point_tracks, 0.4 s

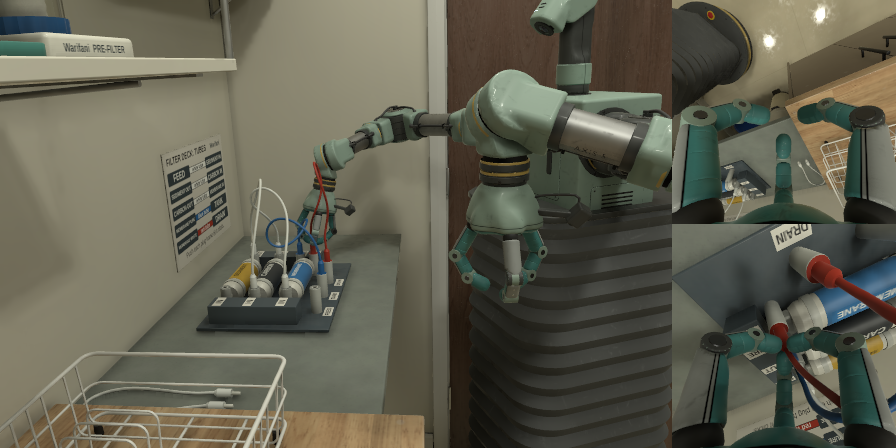R -62 54 1512, -19 97 14, -84 -9 -53, 8, tips 0 -11 132, 11 6 132, -11 7 133. L 219 90 744, 6 96 28, -6 28 -96, 32, tips 0 24 133, 21 -13 132, -21 -13 133. Base. Camera 552, -6 -96 -27
0: (320.4, 199.6, 1.495)
1: (316.4, 243.7, 1.520)
2: (307.4, 243.0, 1.505)
3: (0.000, -0.011, 0.132)
4: (0.011, 0.006, 0.132)
5: (-0.011, 0.007, 0.133)
10: (502.7, 203.3, 0.711)
11: (505.5, 299.7, 0.719)
12: (496.5, 283.8, 0.770)
13: (0.000, 0.024, 0.133)
14: (0.021, -0.013, 0.132)
15: (-0.021, -0.013, 0.133)
base: (0.000, 0.000, 0.000)

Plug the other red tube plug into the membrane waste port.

0: (319.9, 199.5, 1.496)
1: (318.7, 243.7, 1.525)
2: (305.5, 242.9, 1.504)
3: (0.000, -0.022, 0.132)
4: (0.019, 0.011, 0.132)
5: (-0.019, 0.011, 0.132)
10: (500.2, 203.4, 0.713)
11: (503.2, 299.5, 0.721)
12: (494.4, 283.8, 0.771)
14: (0.021, -0.012, 0.132)
15: (-0.021, -0.012, 0.133)
